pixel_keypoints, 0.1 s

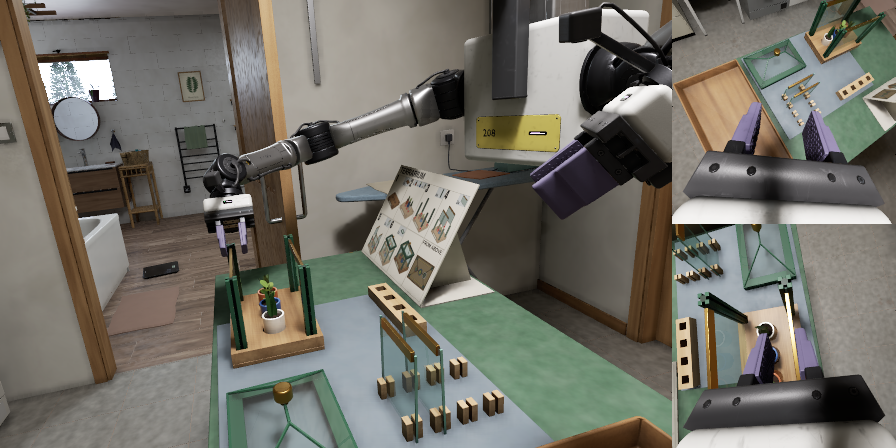R -201 43 820, 23 85 -48, -97 14 -21, 28. L 204 -34 389, -65 60 47, 38 -27 88, 53. Camera 450, -9 -96 -26

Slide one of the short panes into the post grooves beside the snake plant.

R405453463426527463401533462 L849301500714434500720457500
